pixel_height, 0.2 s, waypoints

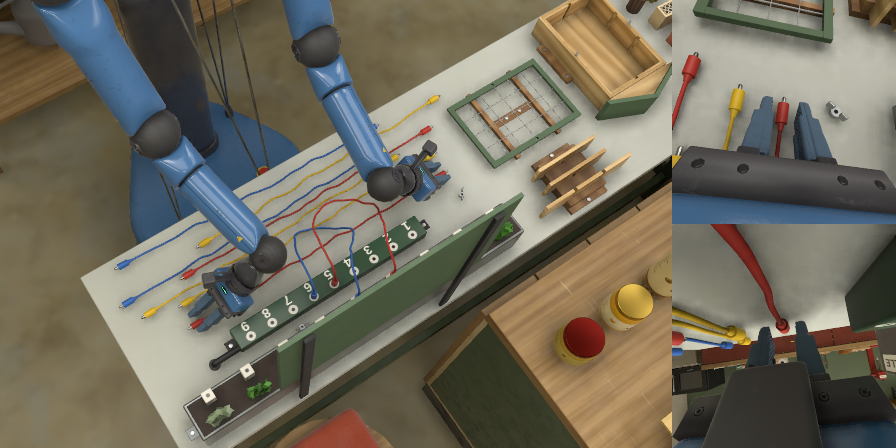R -195 1595 419, -64 64 -43, 56 0 -83, 26. L 324 1593 768, 64 64 43, 55 1 -83, 26. Base. Camera 1620, 5 93 37, 100 -6 0

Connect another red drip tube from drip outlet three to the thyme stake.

R200319018500500500500 L437174018500500500500 B500500500
